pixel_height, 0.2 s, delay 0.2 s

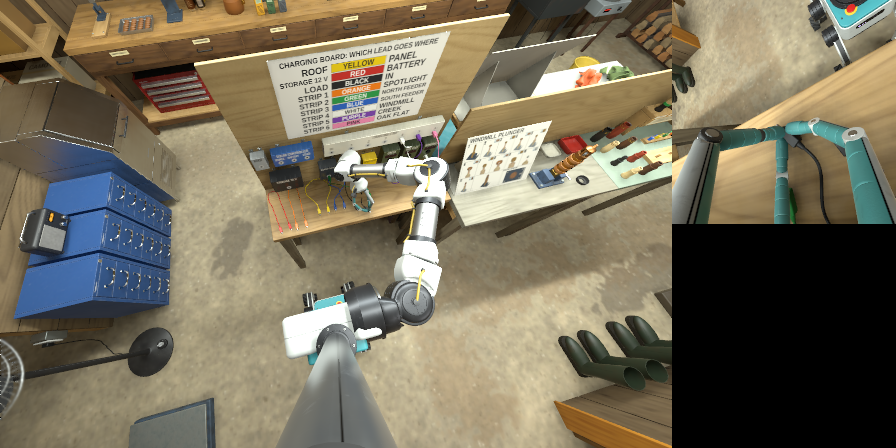R 162 1033 499, 37 86 -36, -61 51 60, 5, tips 0 -5 196, 10 3 198, -11 3 198. Base. Camera 1050, 0 93 37, 100 0 0

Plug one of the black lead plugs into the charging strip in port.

R368209017499497499504t500496501i502501500m499500500 B500500500
